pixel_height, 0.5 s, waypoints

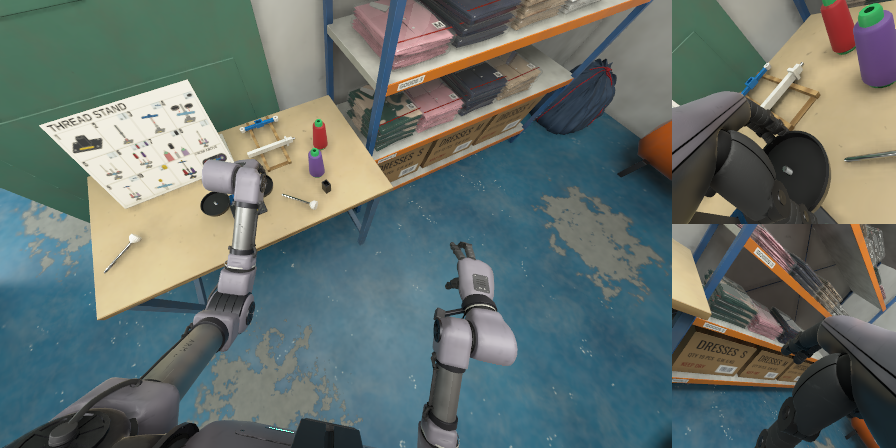R 326 620 140, 13 90 41, 19 -43 89, 96, tips 15 -12 123, 26 105 124, 5 106 125, -11 40 66, -27 38 59. L -254 632 415, 2 100 1, 7 0 -100, 83, tips 15 1 125, 25 -96 127, 5 -97 125, -12 -43 55, -28 -40 51. Base. Head 9 67. Camera 739, 0 92 40, 100 0 0

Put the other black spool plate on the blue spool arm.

R452265119499501500500t500500501i500500500m500500500r500500499l500500500 L259184106500500502510t500505500i500496499m500494500r500501501l500500500 B500500500
